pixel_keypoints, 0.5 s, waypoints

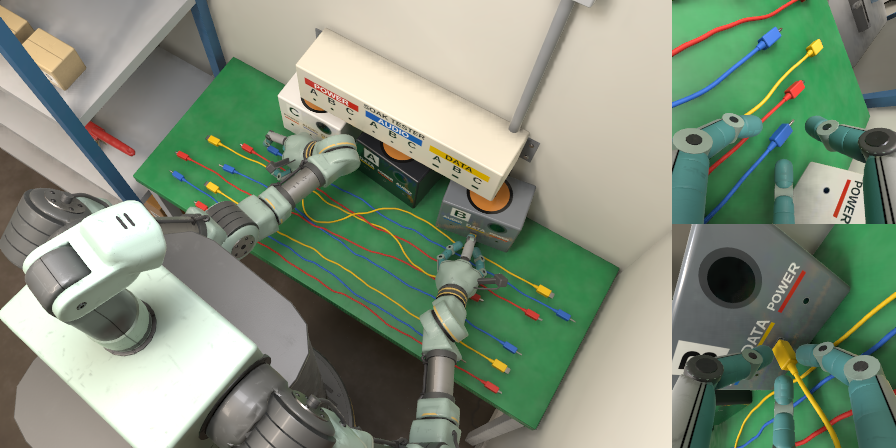R 283 48 1394, 34 -61 72, -13 72 68, 24, tips 0 -19 147, 18 10 146, -17 10 146. L -137 -166 1507, -60 -12 79, -58 -61 -54, 44, tips 0 30 147, 26 -15 147, -26 -15 147. Base. Camera 1372, -3 -38 -93

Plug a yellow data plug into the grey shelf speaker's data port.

R614603517632531503627545504t500500500i499499500m499501500 L469394500t500500500i500500500m499500500 B500500500
